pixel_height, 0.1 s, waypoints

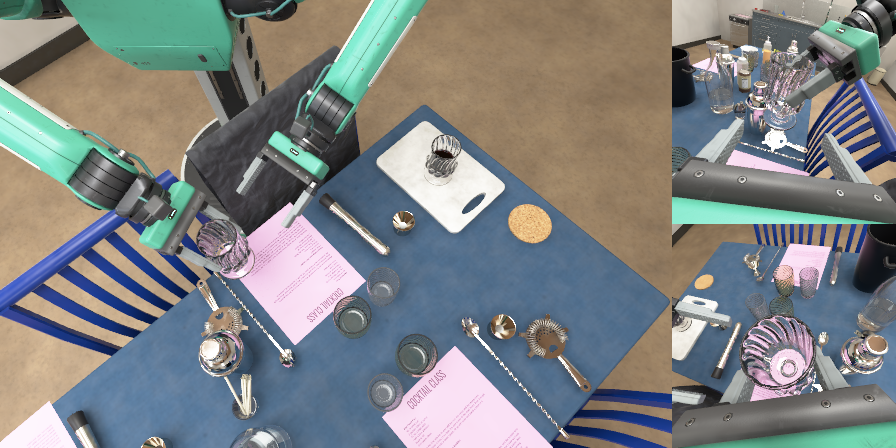R -233 682 251, 65 71 -26, -37 0 -93, 64. L -167 693 334, -59 34 -73, -78 -1 62, 98. Camera 974, -5 92 39, 100 6 0

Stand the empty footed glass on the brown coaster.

R215241306500501500490 L245216296495500504500
